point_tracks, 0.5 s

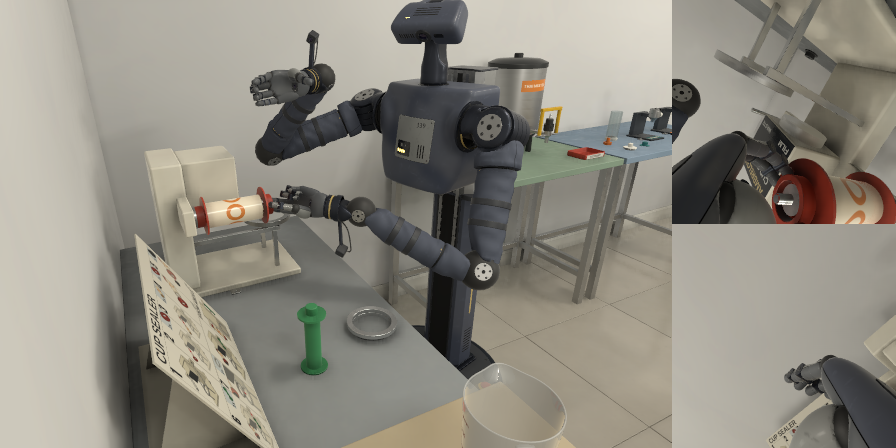R -118 -310 999, 12 40 -91, -99 9 -10, 96, tips 15 -12 123, 21 106 124, 4 106 125, -13 107 122, -28 104 102. L -160 -48 1108, -90 -12 -42, 41 11 -91, 42, tips 15 -18 124, 24 -75 125, 6 -75 125, -10 -43 56, -22 -42 51. Base. Camera 634, -2 -92 -40
0: (280.6, 76.5, 1.109)
1: (307.7, 80.7, 1.005)
2: (254.8, 83.8, 0.994)
3: (0.015, -0.012, 0.123)
4: (0.021, 0.106, 0.124)
5: (0.004, 0.106, 0.125)
6: (-0.013, 0.107, 0.122)
7: (-0.028, 0.104, 0.102)
10: (314.7, 209.5, 1.158)
11: (273.1, 204.0, 1.079)
12: (266.0, 202.3, 1.136)
13: (0.015, -0.018, 0.124)
14: (0.024, -0.075, 0.125)
15: (0.006, -0.075, 0.125)
16: (-0.010, -0.043, 0.056)
17: (-0.022, -0.042, 0.051)
base: (0.000, 0.000, 0.000)

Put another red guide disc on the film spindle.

0: (280.7, 76.5, 1.108)
1: (307.8, 80.7, 1.005)
2: (254.9, 83.8, 0.994)
10: (313.1, 210.0, 1.157)
11: (271.6, 204.6, 1.076)
12: (264.1, 202.8, 1.136)
13: (0.016, -0.015, 0.124)
14: (0.024, -0.077, 0.125)
15: (0.007, -0.077, 0.125)
17: (-0.021, -0.042, 0.051)
